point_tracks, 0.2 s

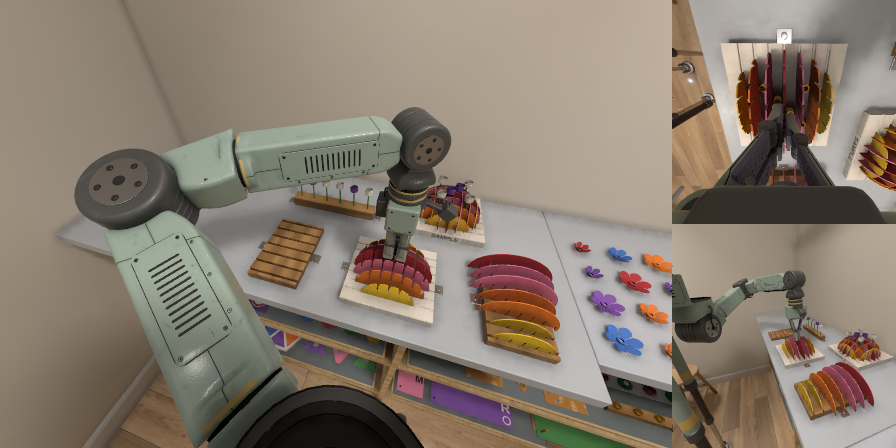R 122 56 543, 3 72 69, 30 -67 68, 1. Base. Camera 514, 0 -72 -70
0: (403.2, 205.8, 0.460)
1: (393.5, 254.1, 0.536)
2: (395.0, 246.6, 0.550)
base: (0.000, 0.000, 0.000)

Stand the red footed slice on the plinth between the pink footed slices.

0: (405.3, 208.4, 0.463)
1: (394.2, 255.9, 0.539)
2: (395.6, 248.8, 0.553)
